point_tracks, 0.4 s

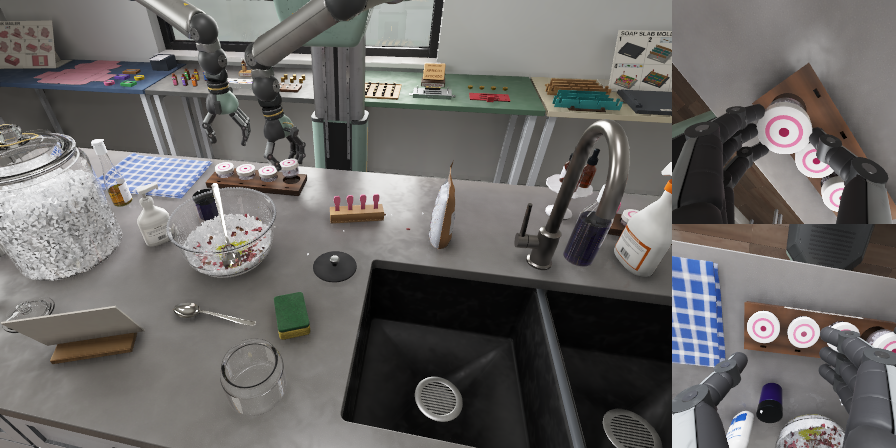R -331 -267 1234, 3 79 61, 100 -3 -1, 78, tips 0 -50 145, 23 46 147, 0 46 147, -23 47 147. L -151 -196 1240, 19 79 58, -77 49 -42, 53, tips 0 35 144, 23 -29 147, 0 -35 147, -23 -23 146. Base. Camera 1597, -3 -79 -62
0: (220.3, 99.0, 1.161)
1: (212.5, 137.4, 1.235)
2: (244.1, 136.4, 1.234)
3: (0.000, -0.050, 0.145)
4: (0.023, 0.046, 0.147)
5: (0.000, 0.046, 0.147)
6: (-0.023, 0.047, 0.147)
10: (276.1, 124.1, 1.171)
11: (277.0, 165.2, 1.225)
12: (296.1, 155.4, 1.256)
13: (0.000, 0.035, 0.144)
14: (0.023, -0.029, 0.147)
15: (0.000, -0.035, 0.147)
16: (-0.023, -0.023, 0.146)
base: (0.000, 0.000, 0.000)

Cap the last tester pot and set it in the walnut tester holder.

0: (220.5, 98.9, 1.160)
1: (212.7, 137.4, 1.235)
2: (244.4, 136.3, 1.234)
3: (0.000, -0.049, 0.145)
5: (0.000, 0.047, 0.147)
6: (-0.023, 0.046, 0.147)
10: (276.1, 130.1, 1.186)
11: (279.5, 169.4, 1.243)
12: (294.4, 161.4, 1.267)
13: (0.000, 0.004, 0.134)
14: (0.023, -0.010, 0.141)
15: (0.000, -0.017, 0.143)
16: (-0.023, -0.006, 0.141)
